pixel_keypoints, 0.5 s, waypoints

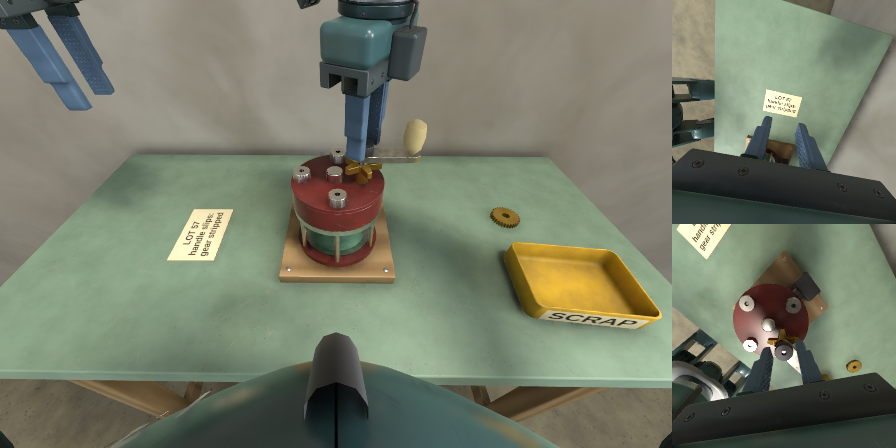R 33 -98 323, 0 69 72, 50 -62 60, 32. L -276 -149 303, 0 69 72, 0 -72 69, 34. Base. Head 0 46. Camera 355, 0 -70 -72

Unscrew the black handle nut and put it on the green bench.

R536190505527383532527370478 L154103500 E500500
